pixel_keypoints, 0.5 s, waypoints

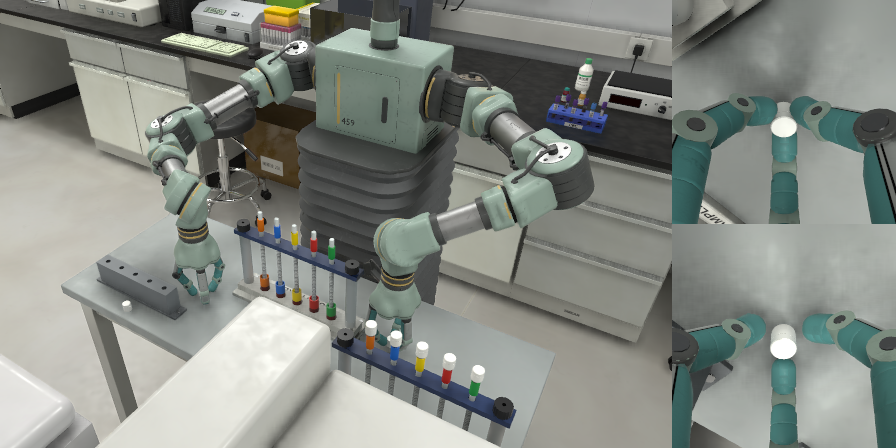R -288 146 1215, -1 82 57, 98 12 -15, 29, tips 0 -22 147, 19 11 146, -19 11 146. L 108 225 1094, -1 82 57, 52 -48 71, 11, tips 0 13 146, 11 -7 146, -12 -7 146. Base. Camera 831, 1 -82 -57

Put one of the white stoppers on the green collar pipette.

R360533500356596500379601500t500500499i500500500m500500500 L561462408555548401550556405t500491495i488509493m514508492
